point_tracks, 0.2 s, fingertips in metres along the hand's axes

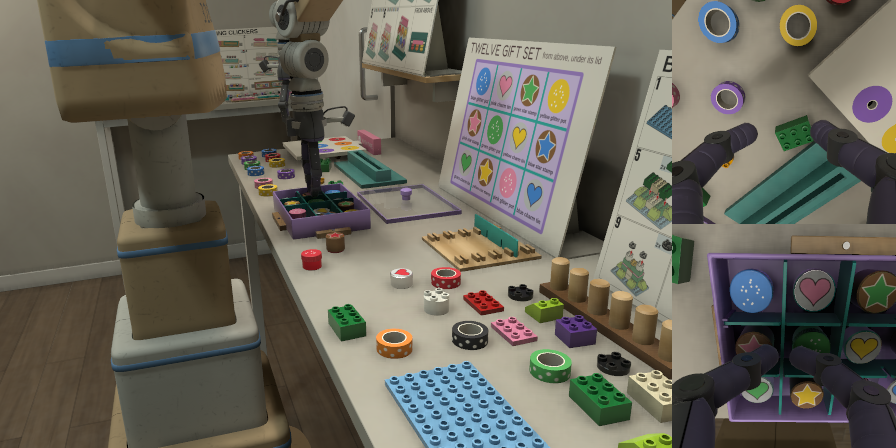R -43 -68 1158, 5 94 33, 24 31 -92, 7, tips 0 -12 146, 0 12 146. L -95 -246 1450, 5 94 33, 44 -32 84, 38, tips 0 27 146, 0 -27 147. Base. Camera 363, -5 -94 -33
0: (307.6, 123.3, 1.119)
1: (310.5, 184.9, 1.171)
2: (313.5, 188.6, 1.146)
3 thumb: (0.000, -0.012, 0.146)
4 index: (0.000, 0.012, 0.146)
10: (291.0, 66.5, 1.411)
11: (300.8, 116.6, 1.475)
12: (288.6, 120.9, 1.426)
13 thumb: (0.000, 0.027, 0.146)
14 index: (0.000, -0.027, 0.147)
base: (0.000, 0.000, 0.000)

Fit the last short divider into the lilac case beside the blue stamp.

0: (307.4, 116.0, 1.114)
1: (310.2, 178.1, 1.167)
2: (313.3, 181.8, 1.141)
3 thumb: (0.000, -0.013, 0.146)
4 index: (0.000, 0.012, 0.147)
